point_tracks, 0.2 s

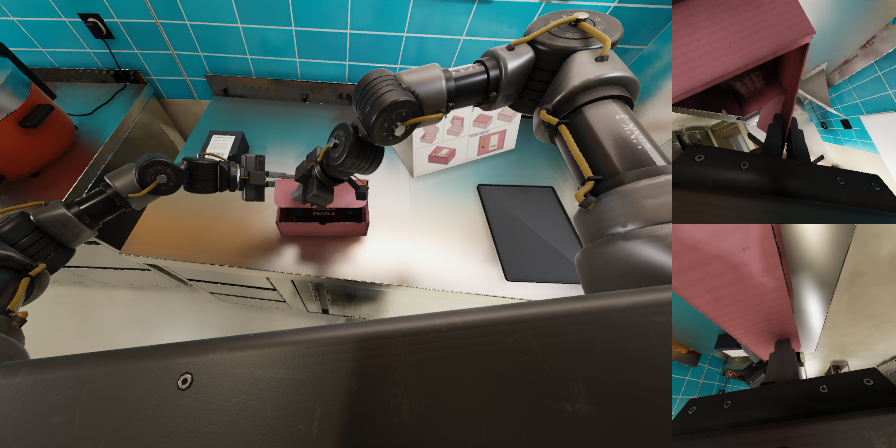R -89 -65 564, -57 27 77, -5 93 -36, 0. L -119 -115 652, 87 -3 49, 5 -99 -15, 8. Base. Camera 652, 0 -50 -86
0: (324.7, 172.2, 0.471)
1: (296.7, 190.7, 0.568)
2: (295.8, 198.5, 0.561)
10: (242.1, 176.7, 0.593)
11: (290.1, 174.2, 0.650)
12: (289.8, 185.1, 0.654)
base: (0.000, 0.000, 0.000)

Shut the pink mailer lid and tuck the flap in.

0: (325.4, 180.7, 0.496)
1: (298.8, 194.3, 0.594)
2: (297.9, 202.0, 0.588)
10: (241.7, 175.7, 0.593)
11: (289.8, 174.5, 0.650)
12: (289.7, 182.2, 0.653)
